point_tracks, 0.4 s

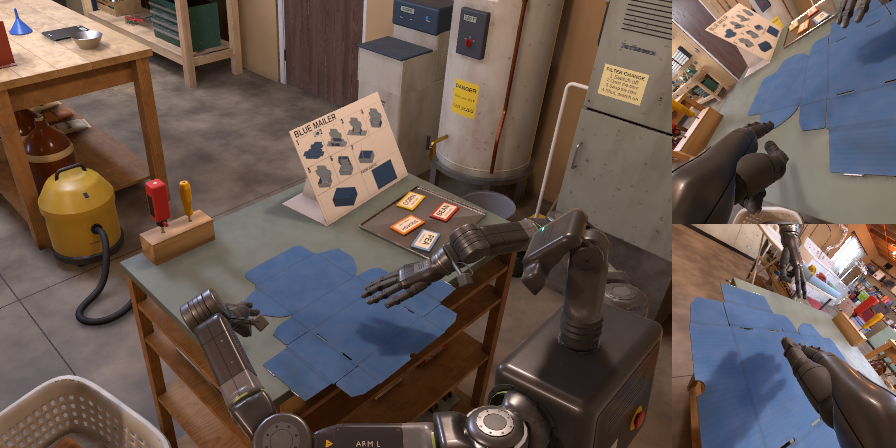R 169 201 1434, -12 83 55, -99 -12 -4, 29, tips 57 103 75, 26 140 101, 5 153 102, -17 145 98, -39 118 91. L -210 265 1325, 0 81 58, -20 57 -80, 48, tips 25 -83 86, 26 -138 104, 4 -154 102, -8 -26 81, -19 -30 94. Base. Camera 1874, 2 -83 -55
0: (416.1, 268.0, 1.368)
1: (416.7, 309.0, 1.435)
2: (396.1, 306.7, 1.433)
3: (0.057, 0.103, 0.075)
4: (0.026, 0.140, 0.101)
5: (0.005, 0.153, 0.102)
6: (-0.017, 0.145, 0.098)
7: (-0.039, 0.118, 0.091)
10: (233.8, 303.9, 1.255)
11: (233.9, 355.8, 1.298)
12: (243.9, 333.1, 1.352)
13: (0.025, -0.083, 0.086)
14: (0.026, -0.138, 0.104)
15: (0.004, -0.154, 0.102)
16: (-0.008, -0.026, 0.081)
17: (-0.019, -0.030, 0.094)
base: (0.000, 0.000, 0.000)

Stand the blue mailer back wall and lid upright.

0: (417.4, 293.5, 1.406)
1: (404.9, 331.9, 1.472)
2: (386.8, 326.8, 1.462)
3: (0.055, 0.104, 0.074)
4: (0.026, 0.143, 0.097)
6: (-0.017, 0.145, 0.097)
7: (-0.040, 0.122, 0.086)
10: (232.1, 305.7, 1.267)
11: (230.7, 358.5, 1.306)
12: (243.1, 334.0, 1.366)
13: (0.024, -0.077, 0.094)
14: (0.027, -0.144, 0.096)
15: (0.004, -0.153, 0.102)
16: (-0.009, -0.029, 0.074)
17: (-0.015, -0.032, 0.090)
